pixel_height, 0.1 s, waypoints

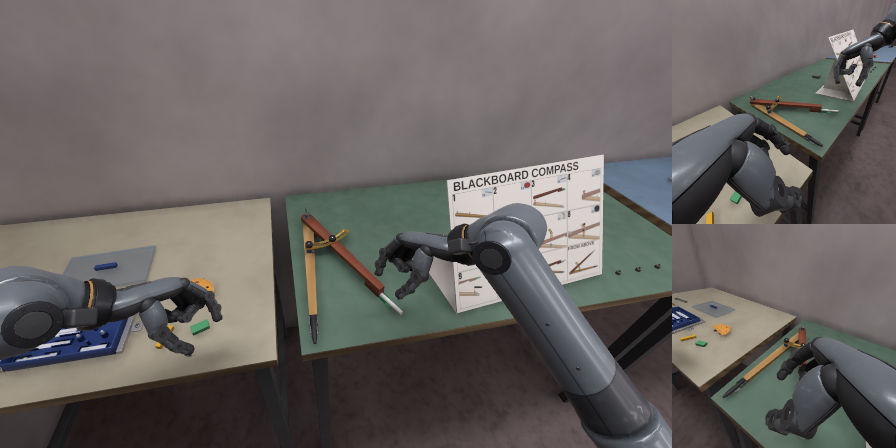R 105 448 381, -45 87 -21, -42 -1 91, 25, tips 17 18 124, 26 75 125, 6 44 74, -13 40 67. L -220 451 280, 48 86 -17, -34 0 -94, 28, tips 17 -16 124, 26 -77 125, 6 -44 75, -13 -40 66. Base. Head -10 39. Camera 611, 0 64 77, 100 0 0

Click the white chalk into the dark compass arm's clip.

R404286173500500500509t500494500i500505500m500500500r500500500 L197326167501500501510t500506500i501495500m500500500r500500500 B500500500 E505501
